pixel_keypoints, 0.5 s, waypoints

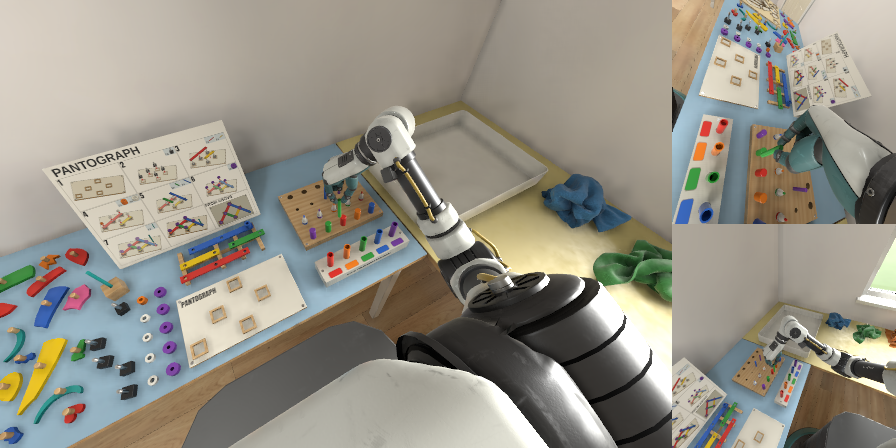R 8 -63 663, -1 56 83, -100 3 -3, 0, tips 15 36 124, 16 56 126, 6 44 67, -10 41 59, -21 40 54. Base. Head -29 54. Camera 702, 1 -57 -82

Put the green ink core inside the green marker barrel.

R535442469534490476523494469t501507498i501493498m500500500r500500501l500500500 B500500500 E500500
